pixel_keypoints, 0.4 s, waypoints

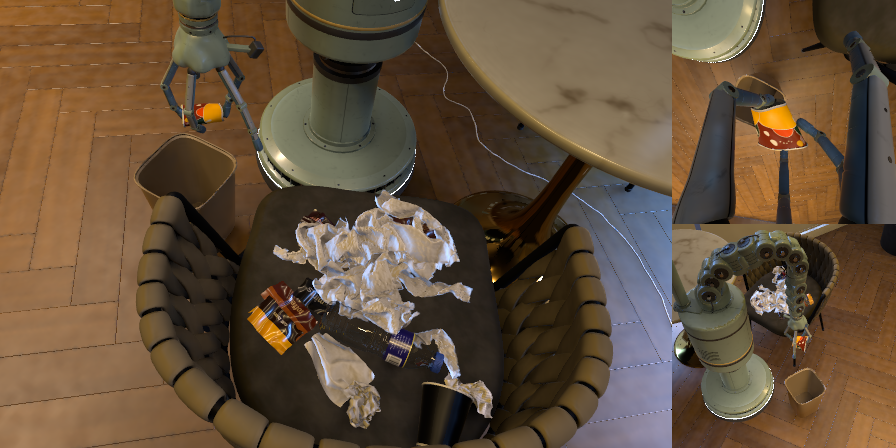R -242 -201 949, -13 59 80, -79 43 -44, 53, tips 0 -33 191, 116 -38 182, 16 21 190, -22 31 191, -116 -38 183. Camera 1248, 9 -55 -83

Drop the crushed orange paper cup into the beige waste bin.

R336253564357322552329331566t500506498i500500500m500500500r504494499l499500499
